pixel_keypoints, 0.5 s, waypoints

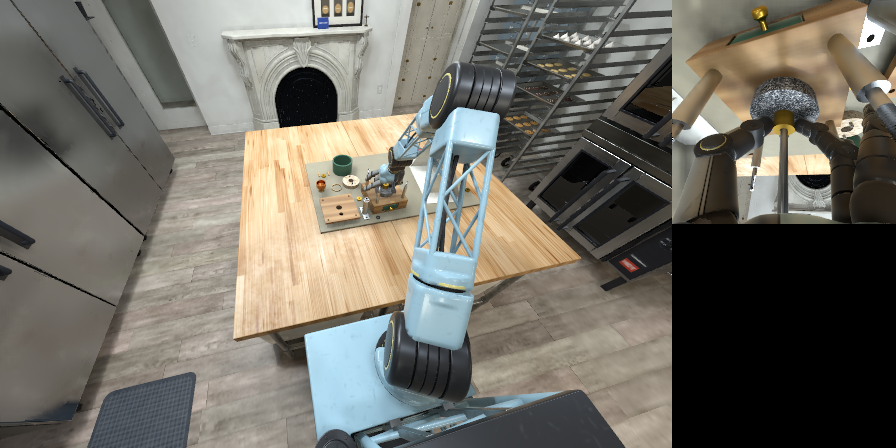R 260 -206 1166, 1 23 97, -100 -3 1, 28, tips 0 -27 175, 30 109 170, 0 24 178, -30 96 175. Base. Camera 1794, 0 -64 -77

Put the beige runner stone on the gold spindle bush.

R554422495555438495543438495t500493500i500515488m500506500r500528483 B500500500
